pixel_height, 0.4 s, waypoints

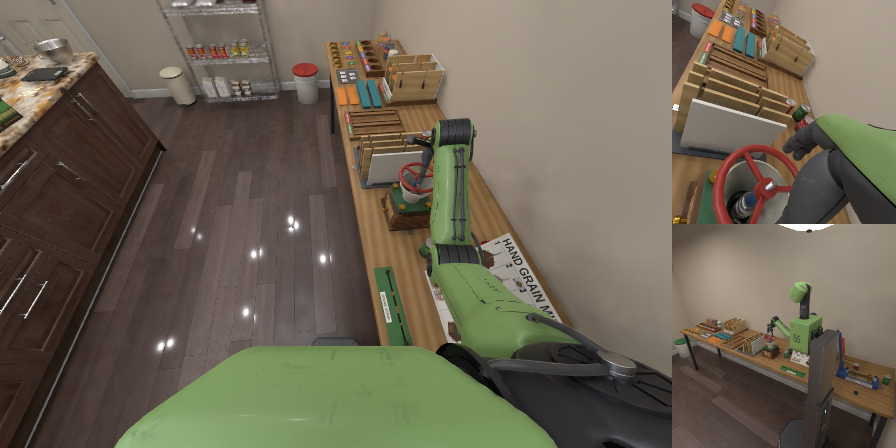R 280 511 532, 0 100 0, 36 0 93, 96, tips 15 -12 123, 24 105 124, 6 106 125, -10 40 66. Base. Head 0 58. Camera 803, 0 85 53, 100 0 0

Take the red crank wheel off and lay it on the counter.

R418181229500499500500t500500500i500499500m500500500r500500499
